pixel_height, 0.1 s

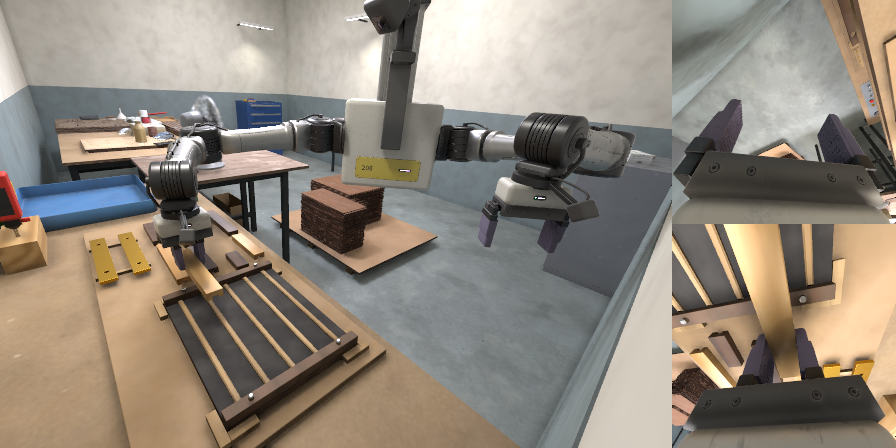R -295 348 554, 3 100 -3, -76 0 -65, 29. L 330 227 472, 0 100 0, -99 0 11, 94. Base. Camera 436, 2 41 91, 100 -5 0

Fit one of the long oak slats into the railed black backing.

R186272088499499500471 L515238209 B500500500
